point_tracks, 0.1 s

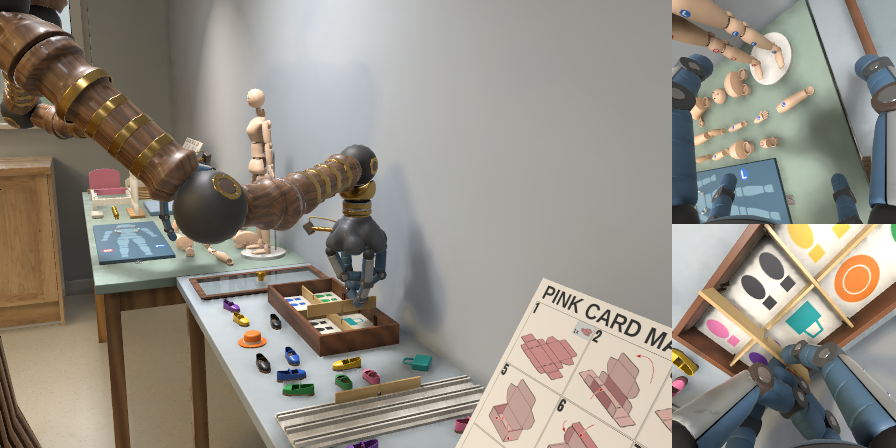R 43 157 1314, 0 98 21, 92 -8 38, 0, tips 0 34 114, 9 0 177, 0 -8 139, -9 0 177. L -386 -46 1762, 38 66 64, 70 24 -67, 195, tips 0 110 179, 110 0 179, 0 -110 179, -110 0 179. Base. Camera 500, 0 -98 -21
0: (355.8, 242.1, 1.289)
1: (351.0, 298.1, 1.310)
2: (359.7, 296.9, 1.318)
3: (0.000, 0.034, 0.114)
4: (0.009, 0.000, 0.177)
5: (0.000, -0.008, 0.139)
6: (-0.009, 0.000, 0.177)
10: (175.0, 176.5, 1.685)
11: (220.4, 215.7, 1.690)
12: (177.9, 198.4, 1.834)
13: (0.000, 0.110, 0.179)
14: (0.110, 0.000, 0.179)
15: (0.000, -0.110, 0.179)
16: (-0.110, 0.000, 0.179)
base: (0.000, 0.000, 0.000)

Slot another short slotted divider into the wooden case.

0: (355.4, 243.5, 1.289)
1: (351.3, 299.5, 1.311)
2: (359.9, 298.2, 1.318)
3: (0.000, 0.034, 0.121)
4: (-0.006, 0.000, 0.168)
5: (0.000, -0.015, 0.128)
6: (0.006, 0.000, 0.168)
10: (175.1, 176.5, 1.685)
11: (220.5, 215.8, 1.690)
12: (177.9, 198.4, 1.834)
